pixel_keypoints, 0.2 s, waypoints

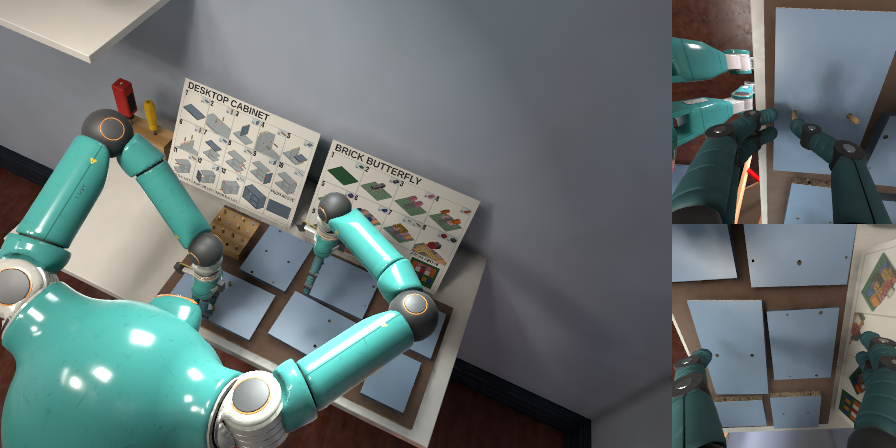R -35 101 1338, -14 57 81, 41 -71 57, 126, tips 0 -87 138, 12 86 139, -12 86 139. L -311 198 1305, -16 61 78, 40 -68 62, 13, tips 0 15 145, 12 -15 147, -12 -14 146. Base. Camera 1284, 13 -58 -80

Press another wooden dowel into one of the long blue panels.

R491519500t500500500i500499500m500500500 L372581502376614500371626503t500500500i500500500m500500500 B500500500
